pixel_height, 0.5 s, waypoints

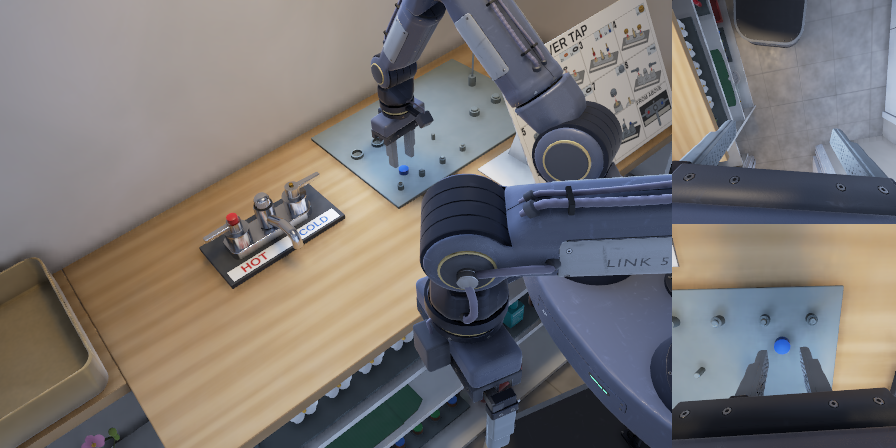R 12 918 1087, 0 100 0, -77 0 -64, 36. L 47 592 340, 0 100 0, 35 0 -94, 110. Base. Camera 974, -10 71 70, 99 14 0

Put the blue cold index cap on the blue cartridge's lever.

R402166022500500500500 L465384382500500500500 B500500500
